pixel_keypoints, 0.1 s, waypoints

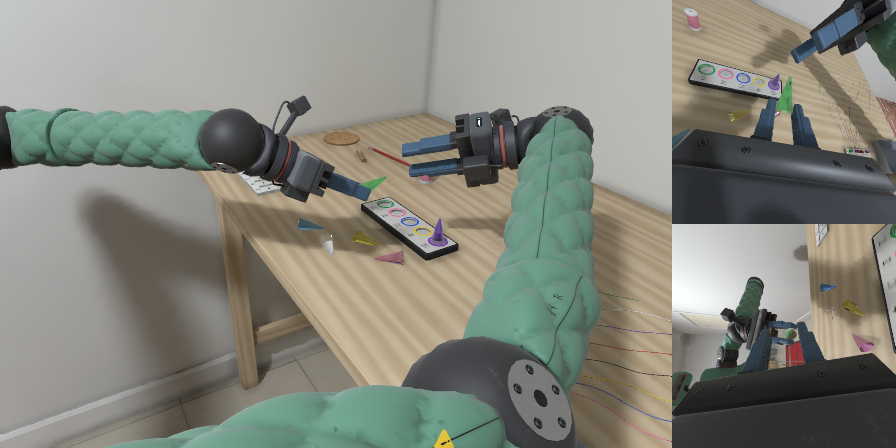R 120 -99 791, -93 10 36, 35 58 74, 37. L 34 -53 794, 85 30 43, 34 30 -89, 23. Camera 482, 0 -87 -49

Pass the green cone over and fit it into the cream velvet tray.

R648388515565386509572422508 L452403505525442511520437486
